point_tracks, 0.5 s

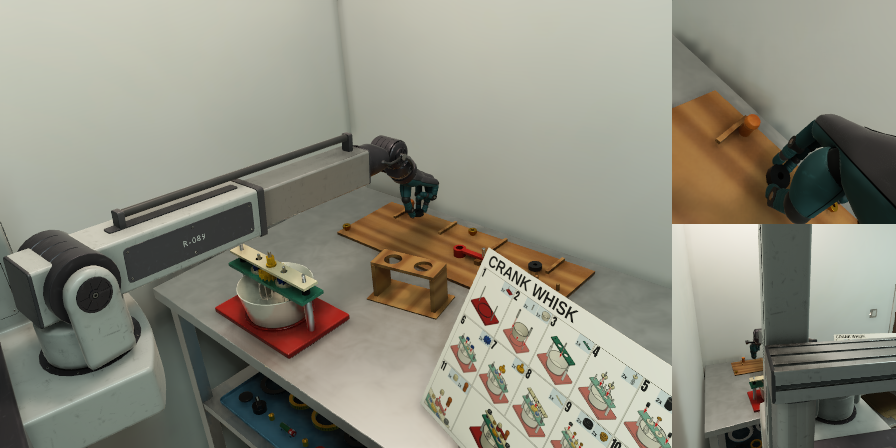R 205 -36 1684, 12 88 47, 67 -42 62, 22, tips 15 28 122, 24 64 123, 6 65 123, -8 28 67, -16 30 58. Base. Camera 1701, -11 -88 -47
0: (413.3, 164.8, 1.628)
1: (411.5, 211.9, 1.671)
2: (421.3, 205.2, 1.697)
3: (0.015, 0.028, 0.122)
4: (0.024, 0.064, 0.123)
5: (0.006, 0.065, 0.123)
6: (-0.008, 0.028, 0.067)
7: (-0.016, 0.030, 0.058)
base: (0.000, 0.000, 0.000)

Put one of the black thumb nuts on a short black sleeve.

0: (406.0, 163.0, 1.593)
1: (406.0, 210.1, 1.641)
2: (412.5, 205.7, 1.657)
3: (0.016, 0.042, 0.118)
4: (0.023, 0.057, 0.121)
5: (0.006, 0.057, 0.120)
6: (-0.008, 0.028, 0.064)
7: (-0.016, 0.031, 0.057)
